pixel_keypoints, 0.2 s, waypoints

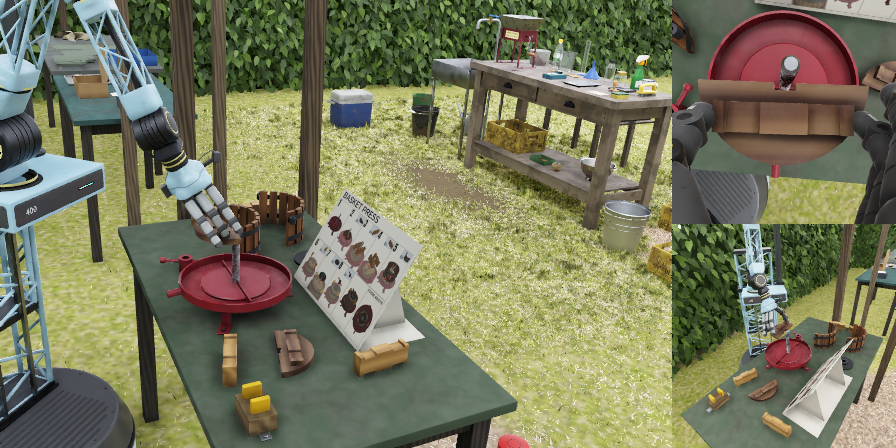R -311 -10 1685, 37 75 55, 48 35 -80, 128, tips 0 -77 177, 30 95 176, 0 75 179, -30 108 170. Base. Camera 909, 6 -92 -38

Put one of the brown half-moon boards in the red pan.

R354460510368500506385529513t500527502i500500500m500454499r500500500 B500500500
